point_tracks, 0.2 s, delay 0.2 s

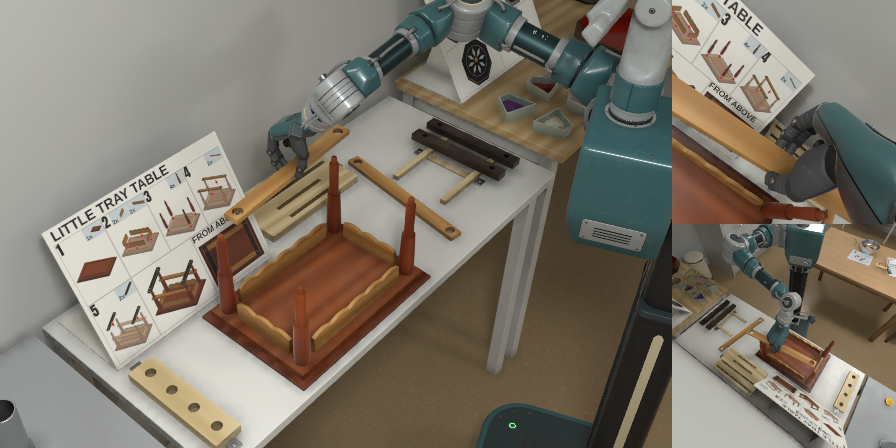R -91 -110 1693, 0 75 66, -82 -37 43, 27, tips 17 24 125, 21 66 126, 5 66 126, -10 40 66, -21 39 60. Base. Camera 1308, 1 -75 -66
0: (286.2, 115.3, 1.614)
1: (298.3, 170.8, 1.683)
2: (278.9, 162.4, 1.703)
3: (0.017, 0.024, 0.125)
4: (0.021, 0.066, 0.126)
5: (0.005, 0.066, 0.126)
6: (-0.010, 0.040, 0.066)
7: (-0.021, 0.039, 0.060)
base: (0.000, 0.000, 0.000)

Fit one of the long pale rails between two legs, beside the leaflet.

0: (273.4, 126.8, 1.599)
1: (282.2, 181.4, 1.671)
2: (270.0, 174.6, 1.686)
3: (0.017, 0.039, 0.122)
4: (0.020, 0.058, 0.123)
5: (0.005, 0.060, 0.124)
